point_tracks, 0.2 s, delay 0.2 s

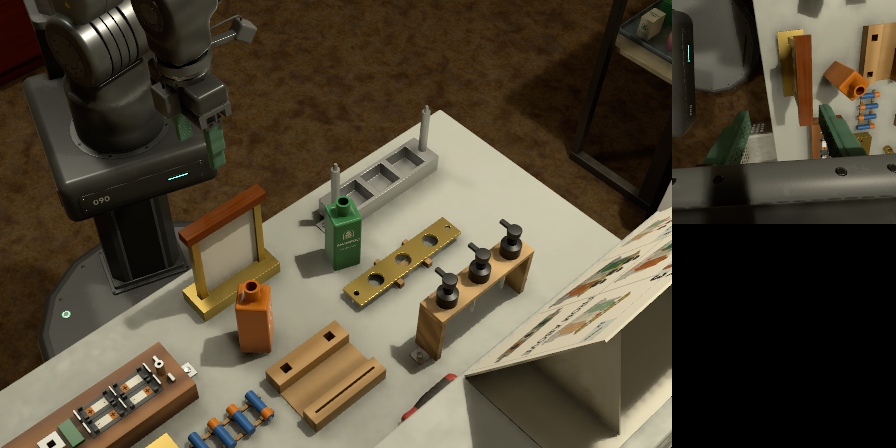R -180 -105 1200, 4 68 73, 65 54 -53, 65. Camera 1128, 0 -64 -77
0: (184.8, 70.7, 1.112)
1: (181.1, 127.8, 1.223)
2: (217.9, 159.7, 1.177)

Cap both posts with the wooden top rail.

done
